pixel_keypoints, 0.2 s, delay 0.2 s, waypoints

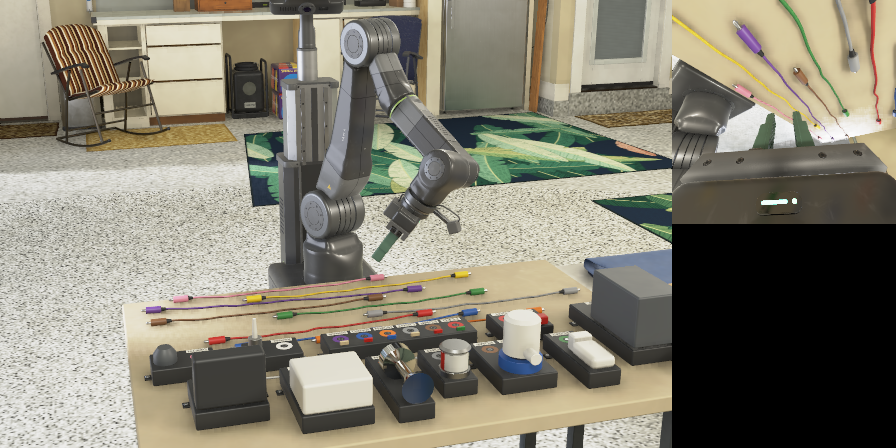R 92 59 1884, -54 74 41, -28 30 -91, 24. Base. Camera 710, -1 -95 -30

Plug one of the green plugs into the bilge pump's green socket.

R539506484497562472498573470 B500500500
